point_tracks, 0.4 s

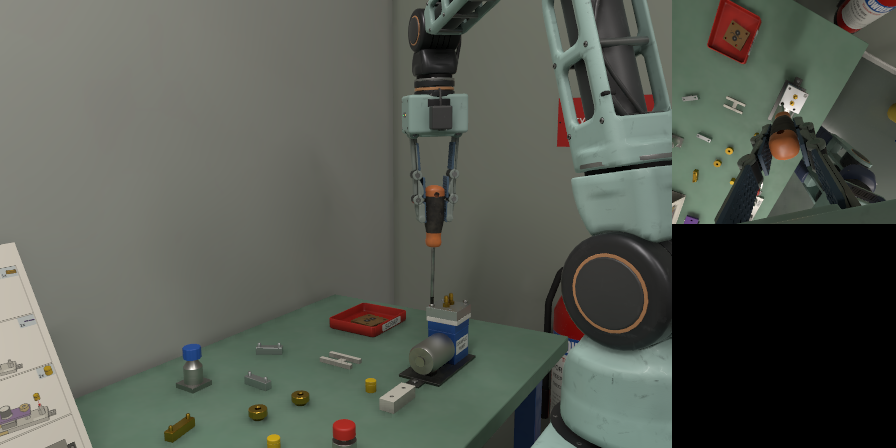R 161 -25 978, 3 99 17, 100 -4 8, 30. Base. Camera 402, -2 -99 -16
0: (433.3, 133.5, 0.958)
1: (418.1, 208.1, 0.976)
2: (448.3, 206.9, 0.980)
base: (0.000, 0.000, 0.000)

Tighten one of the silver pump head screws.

0: (430.5, 136.1, 0.959)
1: (419.8, 209.0, 0.993)
2: (441.1, 211.0, 0.966)
